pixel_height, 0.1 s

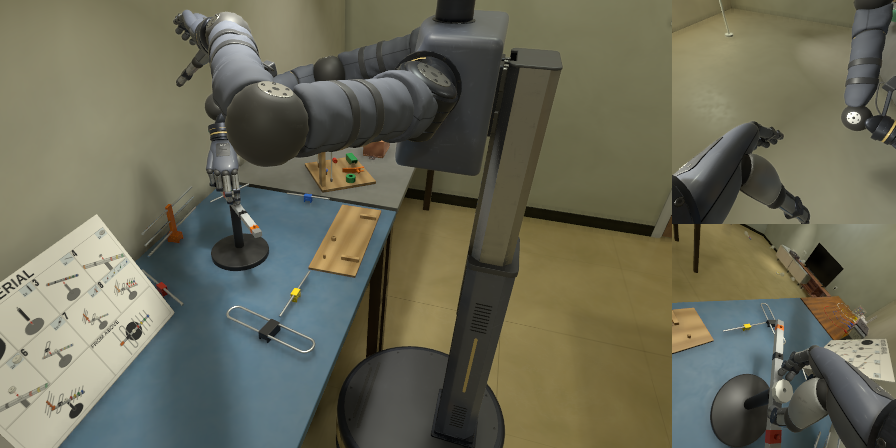R -259 605 1060, 1 100 0, 15 0 -99, 45, tips 15 17 125, 24 77 126, 7 76 125, -9 40 66, -21 39 60. L -299 247 977, -71 61 35, -2 48 -88, 96, tips 15 12 123, 21 -106 124, 4 -106 125, -13 -107 122, -28 -104 102. Camera 792, 0 55 84, 100 0 0

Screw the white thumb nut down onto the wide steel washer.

R233193188500479500501t500500500i500500500m500500500r500500500l500500500 L185058545500500500500i500500500m500500500
